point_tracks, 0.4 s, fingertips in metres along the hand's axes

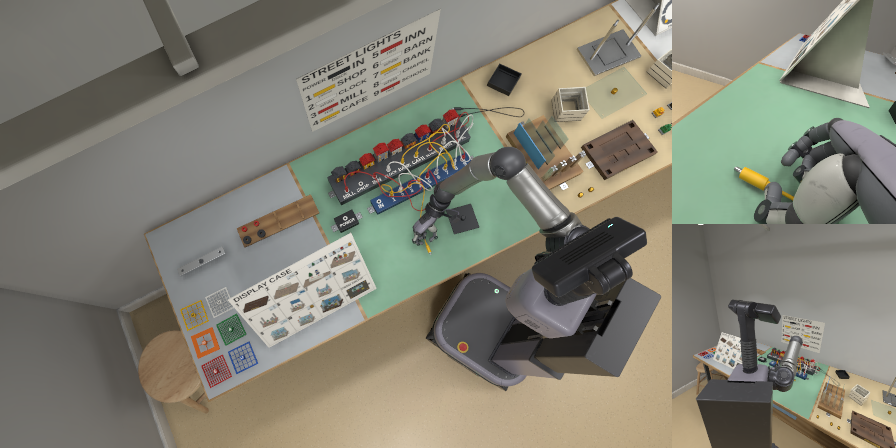R 314 66 1687, 27 75 61, -94 34 0, 11, tips 14 23 90, 14 56 91, 5 37 62, -9 34 55. Base. Camera 1687, -9 -27 -96
0: (419.9, 216.0, 1.615)
1: (429.7, 240.6, 1.687)
2: (421.3, 243.7, 1.687)
3 thumb: (0.014, 0.023, 0.090)
4 index: (0.014, 0.056, 0.091)
5 middle: (0.005, 0.037, 0.062)
6 ring: (-0.009, 0.034, 0.055)
base: (0.000, 0.000, 0.000)

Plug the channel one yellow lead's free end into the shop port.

0: (421.8, 222.7, 1.632)
1: (431.3, 246.8, 1.705)
2: (422.9, 249.8, 1.705)
3 thumb: (0.014, 0.022, 0.090)
4 index: (0.015, 0.056, 0.091)
